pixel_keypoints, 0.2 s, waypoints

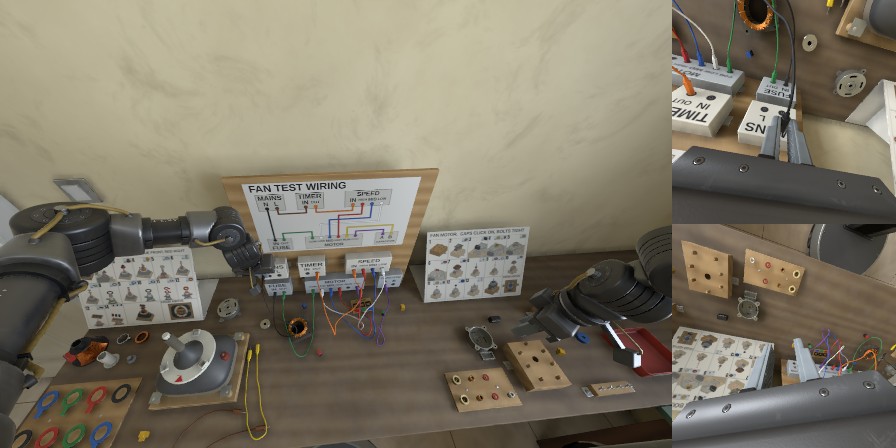R 426 234 510, -12 63 77, -84 36 -42, 28. L -242 166 744, -2 48 88, -100 6 -6, 11. Base. Camera 866, 0 -75 -67

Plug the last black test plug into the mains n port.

R733625500 L418563530425581526431580525 B500500500
